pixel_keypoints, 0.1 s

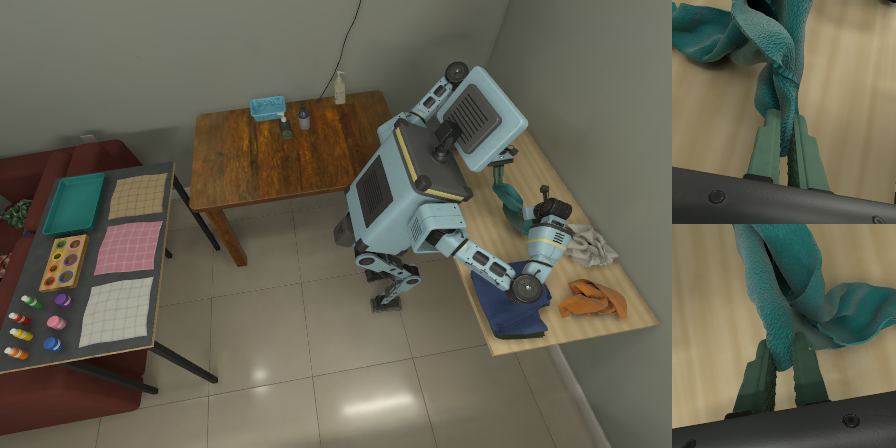R 766 -42 1442, -3 4 100, 99 -14 3, 14. L 717 -193 1559, 14 93 33, -98 17 -7, 8. Base. Camera 2207, -4 -55 -83

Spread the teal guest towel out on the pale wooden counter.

R704475493683478494688477494 L661385496660426495663426495 B500500500
